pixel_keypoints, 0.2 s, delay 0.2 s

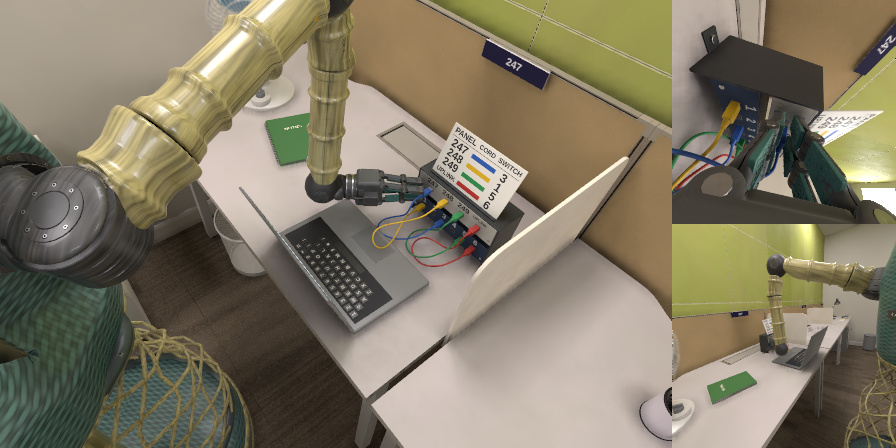R 196 -86 1074, 100 4 -1, 2 -63 -77, 11. Base. Camera 895, 1 -63 -78

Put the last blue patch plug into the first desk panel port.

R532450492578451497580442505 B500500500
